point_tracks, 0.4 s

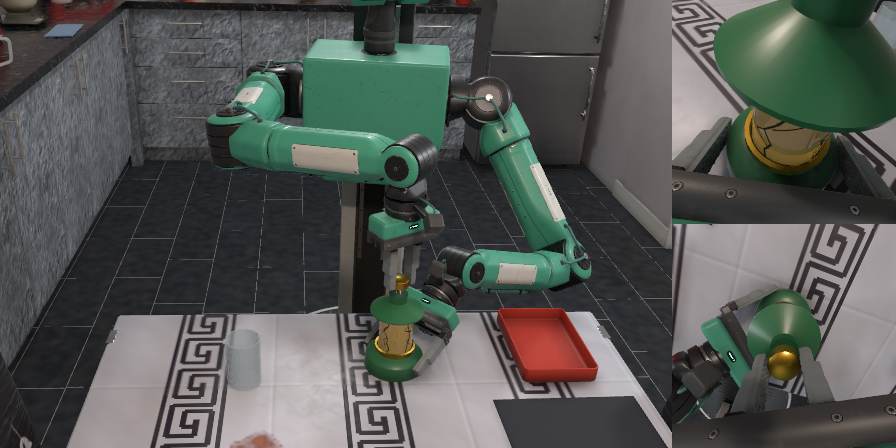R 106 90 1187, -3 90 44, -85 21 -49, 30. L 103 228 1256, -62 71 -35, -72 -33 61, 101. Base. Camera 779, 2 -90 -44
0: (404.0, 212.0, 1.135)
1: (410.9, 273.8, 1.200)
2: (386.6, 281.3, 1.175)
10: (432.4, 301.8, 1.297)
11: (367.8, 338.1, 1.292)
12: (420.9, 368.2, 1.219)
base: (0.000, 0.000, 0.000)

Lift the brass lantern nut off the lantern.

0: (397.2, 186.4, 1.119)
1: (397.3, 253.1, 1.175)
2: (387.3, 255.8, 1.165)
10: (438.8, 293.3, 1.305)
11: (372.7, 328.3, 1.303)
12: (430.0, 359.9, 1.223)
base: (0.000, 0.000, 0.001)
